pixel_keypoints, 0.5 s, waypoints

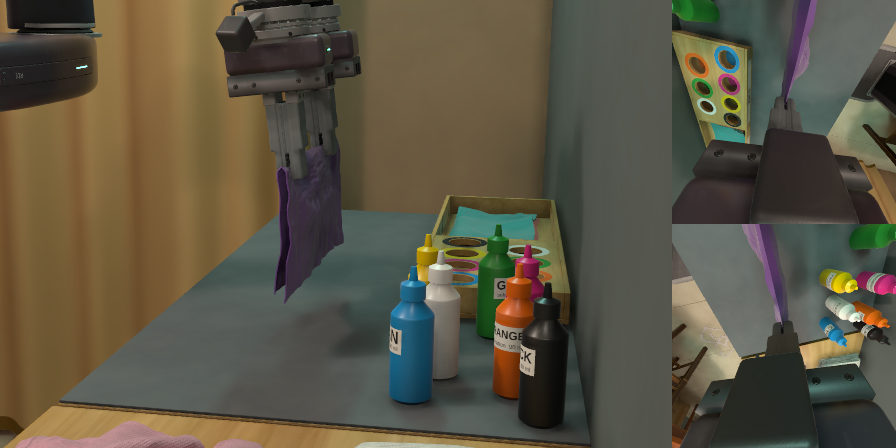R -43 -56 982, 11 98 19, 98 -7 -19, 2. L -14 -89 1134, 11 98 19, -98 7 19, 2. Base. Camera 337, 1 -98 -21

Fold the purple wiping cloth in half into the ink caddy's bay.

R440227499441414499468411499 L474220499474382500498379499 B518640501
